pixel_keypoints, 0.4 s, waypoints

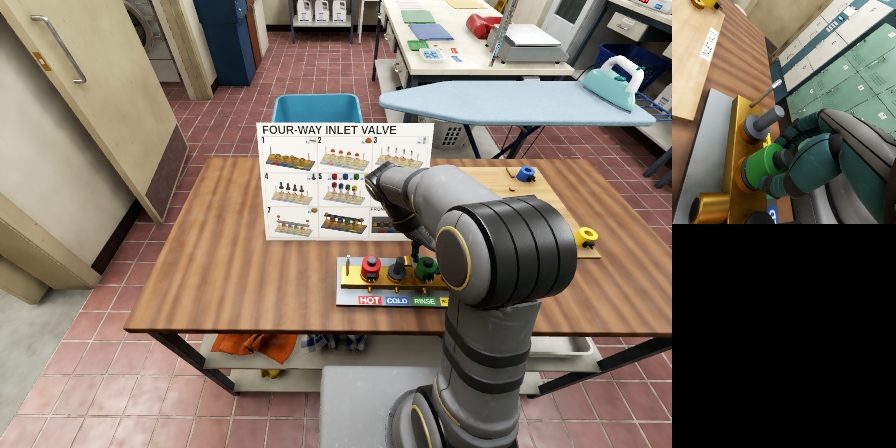R 203 87 628, 8 73 68, 81 35 -47, 37, tips 12 12 105, 20 62 106, 6 63 106. Base. Camera 1481, 0 -65 -76

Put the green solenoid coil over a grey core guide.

R601490483577542491609562480t500494500i500510500m500510500 B500500500
